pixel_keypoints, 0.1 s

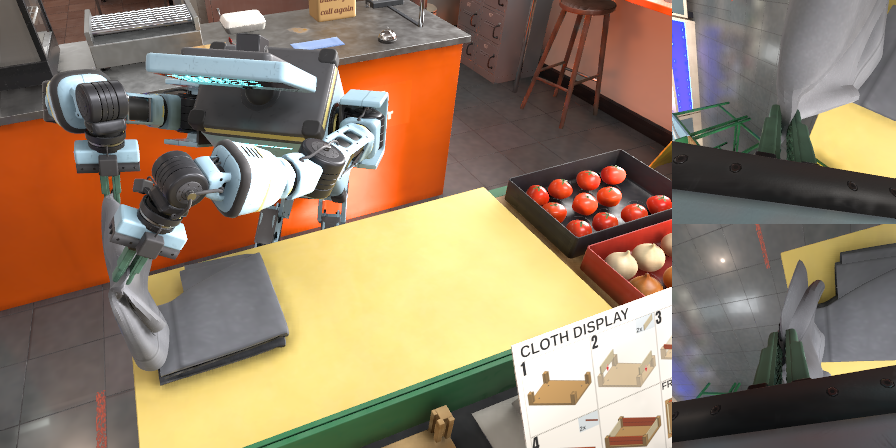R -455 -52 1019, -16 81 56, 92 -8 39, 6. L -365 87 862, -57 76 32, 74 30 60, 8. Base. Camera 1702, -3 -77 -64

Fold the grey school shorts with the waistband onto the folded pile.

R272381500272461501282460499 L320495500294577498281572501 B500500496
